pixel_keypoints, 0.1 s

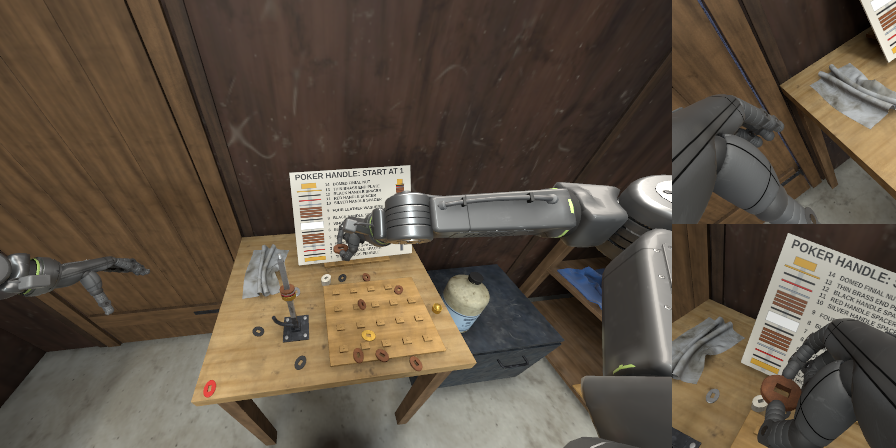R 9 58 503, -43 73 53, -14 -63 76, 12, tips 14 21 91, 15 55 92, 5 37 53, -8 37 47, -19 35 43. L -458 142 492, 34 75 57, -5 62 -78, 81, tips 13 10 103, 18 -89 104, 3 -90 105, -11 -90 102, -24 -88 86. Base. Camera 620, 0 -78 -62

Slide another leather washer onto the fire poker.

R502469399476541421476531406t500504498i501493497m500500500r500500500l500500500 L238540500 B500500500
